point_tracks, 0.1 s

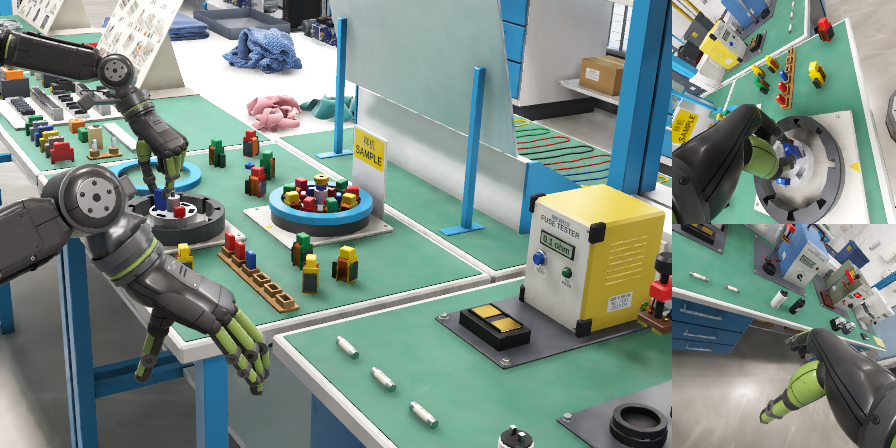R -141 154 1039, -3 92 38, 100 1 4, 96, tips 15 -12 123, 21 106 124, 4 106 125, -13 107 122, -28 104 102. L -319 -63 1817, -3 92 40, -85 -23 48, 7, tips 15 -30 124, 16 -60 125, 6 -45 63, -10 -42 56, -22 -42 51. Base. Camera 733, 3 -92 -38
0: (196.2, 266.5, 0.992)
1: (143.0, 370.6, 1.036)
2: (255.0, 371.6, 1.041)
3: (0.015, -0.012, 0.123)
4: (0.021, 0.106, 0.124)
5: (0.004, 0.106, 0.125)
6: (-0.013, 0.107, 0.122)
7: (-0.028, 0.104, 0.102)
10: (156.9, 125.4, 1.769)
11: (154.0, 186.8, 1.824)
12: (165.4, 190.0, 1.811)
13: (0.015, -0.030, 0.124)
14: (0.016, -0.060, 0.125)
15: (0.006, -0.045, 0.063)
16: (-0.010, -0.042, 0.056)
17: (-0.022, -0.042, 0.051)
base: (0.000, 0.000, 0.000)

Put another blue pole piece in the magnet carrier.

0: (196.0, 266.5, 0.992)
1: (142.9, 370.5, 1.036)
2: (254.9, 371.5, 1.041)
10: (157.1, 127.6, 1.769)
11: (155.9, 189.6, 1.821)
12: (164.4, 191.9, 1.811)
13: (0.016, -0.042, 0.121)
14: (0.017, -0.050, 0.122)
